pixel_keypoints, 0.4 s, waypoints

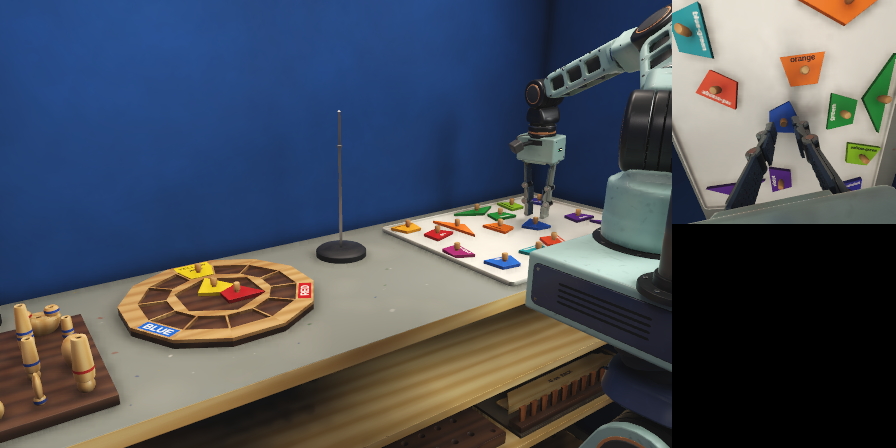R 498 -40 1414, 5 94 33, -69 -21 70, 29. Base. Camera 448, -2 -95 -30

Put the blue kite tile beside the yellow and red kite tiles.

R700415504 B500500500
